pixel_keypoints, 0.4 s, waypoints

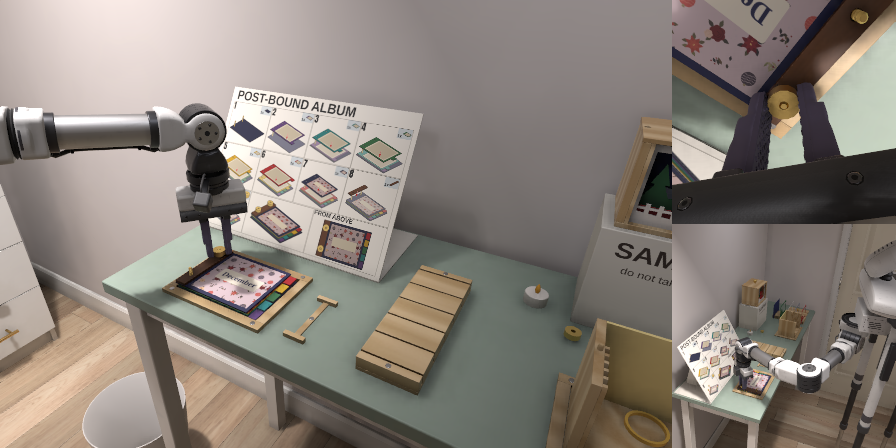R -213 43 815, 0 88 48, -94 17 -31, 21. Base. Camera 468, 1 -88 -48

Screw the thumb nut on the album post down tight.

R374444499398530502366538496 B500500500
